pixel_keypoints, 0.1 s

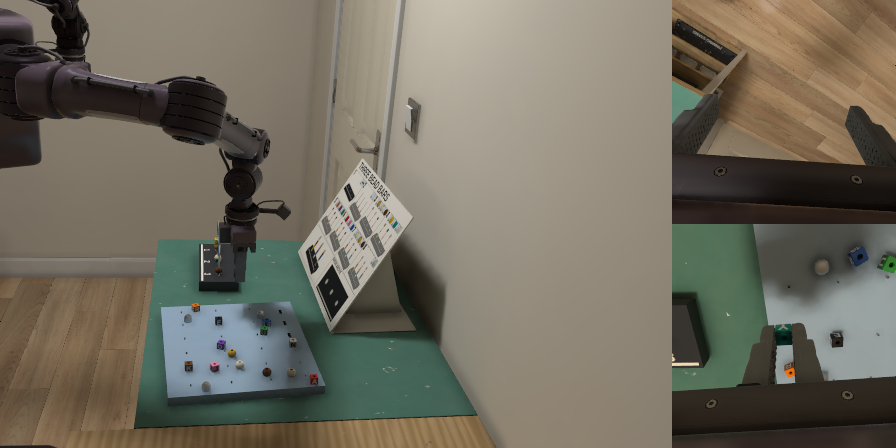R -204 106 1526, -9 93 36, 25 37 -90, 13. L -678 -301 1859, -9 93 36, -61 -33 72, 110. Base. Camera 764, 8 -93 -36

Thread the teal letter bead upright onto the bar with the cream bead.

R401469527398544522399549530 L236255500230317500247333500 B500500500
